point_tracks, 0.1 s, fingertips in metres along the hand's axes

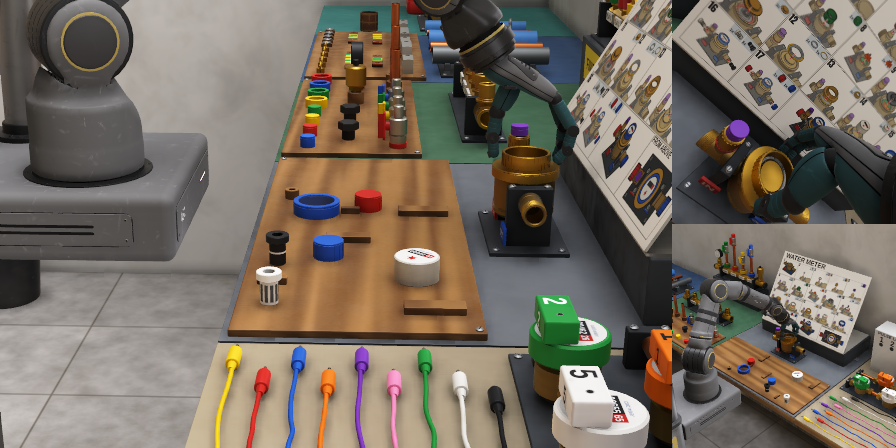R 220 -85 1294, -3 94 33, 99 8 -12, 61, tips 13 3 105, 20 76 105, 5 76 105. Base. Camera 1264, 0 -95 -32
0: (534.9, 46.1, 1.255)
1: (490.0, 147.0, 1.299)
2: (560.6, 151.9, 1.289)
3 thumb: (0.013, 0.003, 0.105)
4 index: (0.020, 0.076, 0.105)
5 middle: (0.005, 0.076, 0.105)
base: (0.000, 0.000, 0.000)

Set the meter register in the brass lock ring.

0: (528.1, 22.0, 1.235)
1: (485.9, 126.6, 1.275)
2: (552.9, 129.1, 1.272)
3 thumb: (0.013, 0.005, 0.105)
4 index: (0.020, 0.074, 0.105)
5 middle: (0.005, 0.074, 0.105)
